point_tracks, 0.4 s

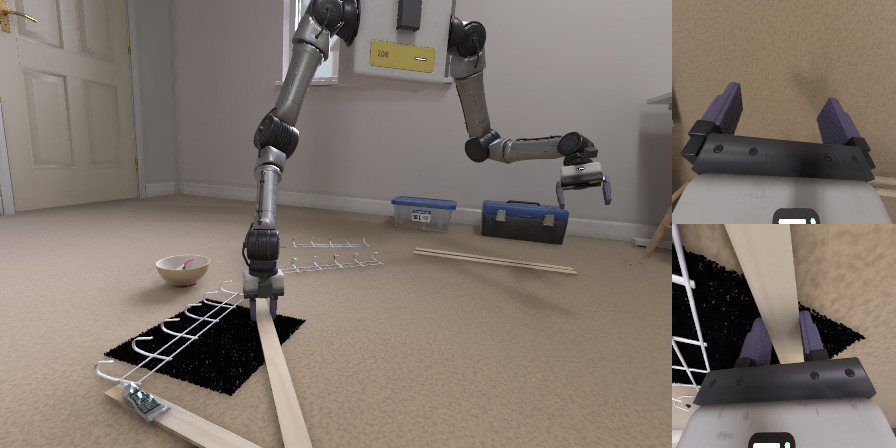R -182 220 884, -5 98 20, 95 -2 31, 36. L 690 -64 986, -9 93 -35, -87 9 48, 94. Base. Camera 412, 5 -98 -20
0: (262.4, 265.2, 0.860)
1: (250.5, 312.3, 0.875)
2: (273.4, 310.1, 0.893)
10: (577.1, 162.2, 1.027)
11: (559.1, 202.3, 1.013)
12: (608.7, 197.4, 0.958)
base: (0.000, 0.000, 0.000)

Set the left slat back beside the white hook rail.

0: (262.1, 257.7, 0.857)
1: (257.8, 304.3, 0.878)
2: (266.3, 303.5, 0.885)
10: (577.4, 162.0, 1.027)
11: (559.4, 202.2, 1.013)
12: (609.1, 197.2, 0.958)
